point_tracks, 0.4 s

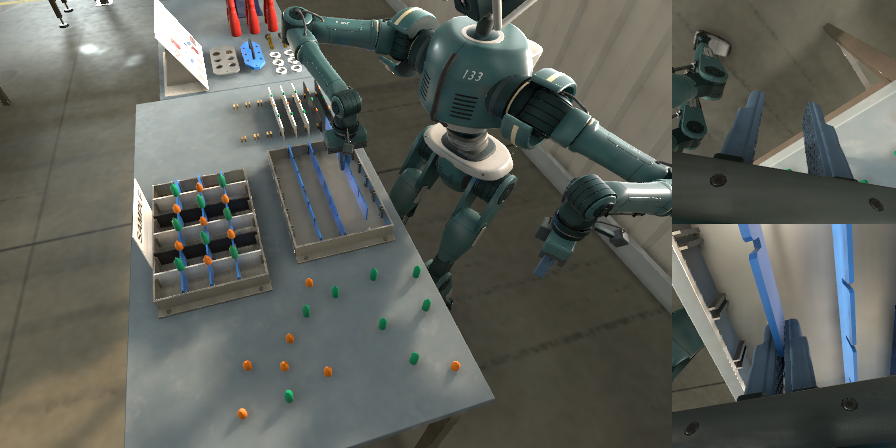R 24 -172 1189, -1 62 78, -96 22 -18, 4. L 443 87 873, -1 65 76, -58 62 -53, 32. Base. Camera 898, 0 -65 -76
0: (344.6, 131.0, 1.095)
1: (347.3, 163.1, 1.191)
2: (339.5, 164.7, 1.187)
10: (567.2, 227.9, 0.782)
11: (538.6, 272.1, 0.860)
12: (546.3, 255.7, 0.887)
base: (0.000, 0.000, 0.000)

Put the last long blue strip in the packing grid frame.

0: (346.6, 137.6, 1.103)
1: (348.6, 169.3, 1.198)
2: (342.0, 170.6, 1.194)
10: (567.1, 227.6, 0.782)
11: (538.6, 271.8, 0.860)
12: (546.3, 255.4, 0.887)
